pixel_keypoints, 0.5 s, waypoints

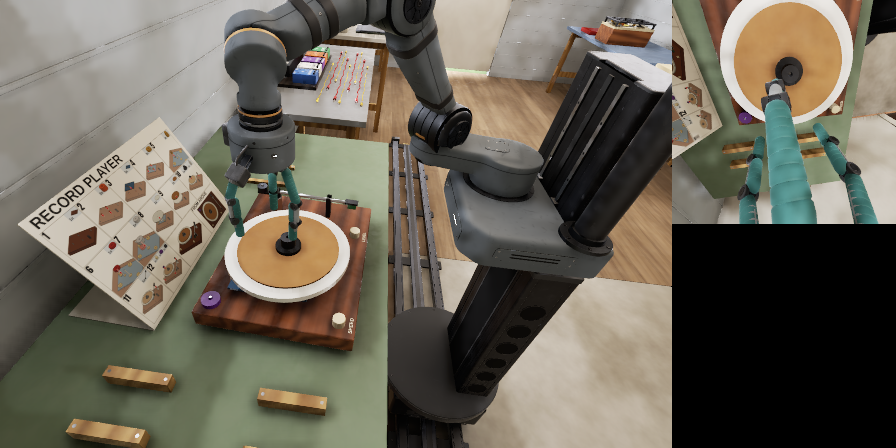R -125 -2 640, -7 75 65, 88 -27 40, 94. Base. Camera 651, 6 -75 -66

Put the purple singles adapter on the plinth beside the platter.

R444393493417490493477466496 B500500500
